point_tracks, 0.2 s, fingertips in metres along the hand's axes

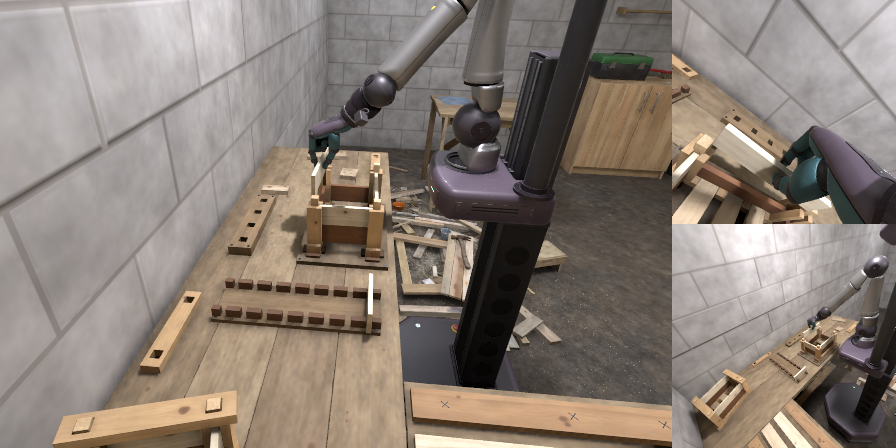R -40 -158 1057, -14 81 57, -98 -19 4, 0, tips 16 36 124, 16 56 125, 7 46 63, -10 43 56, -22 42 50. Base. Camera 606, 3 -86 -51
0: (325.2, 118.2, 0.988)
1: (323.3, 162.9, 1.057)
2: (315.8, 161.5, 1.057)
3 thumb: (0.016, 0.036, 0.124)
4 index: (0.016, 0.056, 0.125)
5 middle: (0.007, 0.046, 0.063)
6 ring: (-0.010, 0.043, 0.056)
7 little: (-0.022, 0.042, 0.050)
base: (0.000, 0.000, 0.000)

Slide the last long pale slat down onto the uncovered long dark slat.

0: (325.3, 122.7, 1.001)
1: (323.1, 167.3, 1.066)
2: (315.7, 165.9, 1.067)
3 thumb: (0.018, 0.048, 0.120)
4 index: (0.018, 0.046, 0.122)
5 middle: (0.007, 0.045, 0.063)
